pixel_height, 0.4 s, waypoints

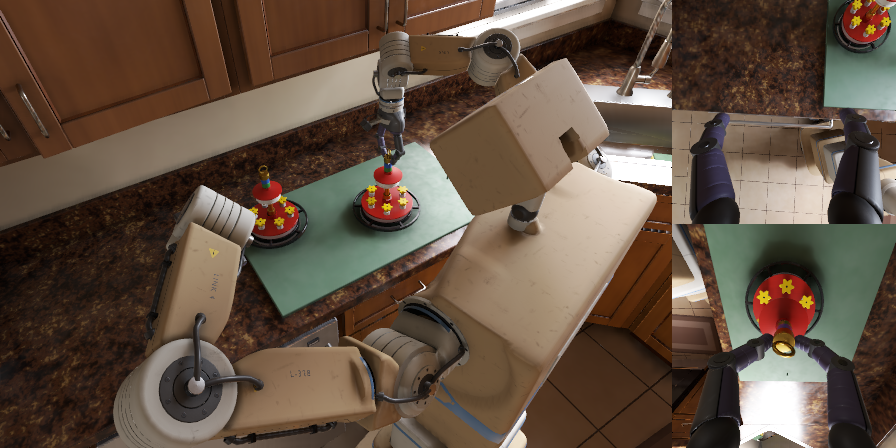R 111 706 964, 1 100 0, -49 0 87, 21, tips 0 -19 146, 0 18 146. L -265 623 495, -28 88 38, 81 0 58, 126, tips 0 75 146, 0 -74 147. Base. Camera 917, -3 70 71, 100 4 0

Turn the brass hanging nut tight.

R388155213499433501508t500496500i500504500 L204279294500500500500 B500500500
